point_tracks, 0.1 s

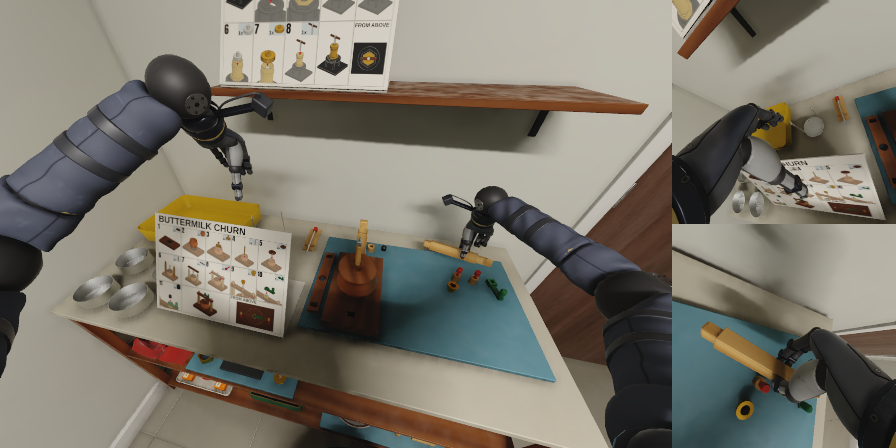R 420 94 737, -14 93 33, 55 -21 81, 17, tips 15 30 124, 24 62 126, 7 62 125, -10 42 56, -22 42 51. L -210 -96 505, 0 78 63, 15 62 -77, 96, tips 15 12 123, 21 -106 124, 4 -106 125, -13 -107 122, -28 -104 102. Base. Camera 647, 0 -78 -63
0: (475.3, 217.2, 0.697)
1: (462.2, 253.4, 0.722)
2: (463.3, 249.8, 0.752)
3: (0.015, 0.030, 0.124)
4: (0.024, 0.062, 0.126)
5: (0.007, 0.062, 0.125)
6: (-0.010, 0.042, 0.056)
7: (-0.022, 0.042, 0.051)
10: (225.6, 124.1, 0.430)
11: (237.2, 193.6, 0.461)
12: (245.9, 169.1, 0.550)
13: (0.015, 0.012, 0.123)
14: (0.021, -0.106, 0.124)
15: (0.004, -0.106, 0.125)
16: (-0.013, -0.107, 0.122)
17: (-0.028, -0.104, 0.102)
base: (0.000, 0.000, 0.000)

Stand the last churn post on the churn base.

0: (475.2, 217.8, 0.690)
1: (461.4, 254.2, 0.710)
2: (462.6, 253.0, 0.727)
3: (0.016, 0.043, 0.121)
4: (0.023, 0.055, 0.124)
5: (0.006, 0.056, 0.123)
6: (-0.010, 0.042, 0.057)
7: (-0.021, 0.041, 0.052)
10: (225.5, 124.1, 0.430)
11: (237.2, 193.6, 0.461)
12: (245.8, 169.1, 0.550)
